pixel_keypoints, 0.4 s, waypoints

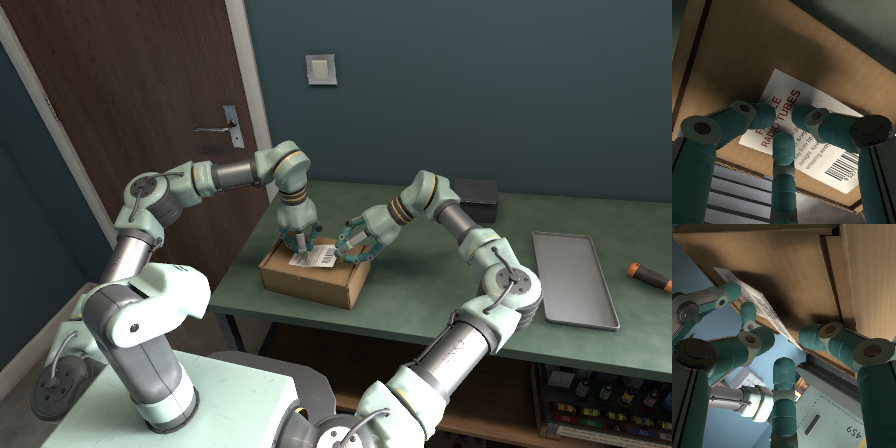R 16 62 981, -75 54 38, 28 78 -56, 21, tips 0 -17 146, 18 11 147, -15 9 147. L -79 61 1028, 9 78 61, 78 -44 45, 16, tips 0 15 146, 14 -8 146, -14 -8 147. Base. Camera 1580, -9 -79 -61

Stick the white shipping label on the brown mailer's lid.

R583483447534513456543545443t500489500i507503499m491505500 L463471492477526494463539490t500508504i504496502m499500501 B500500500
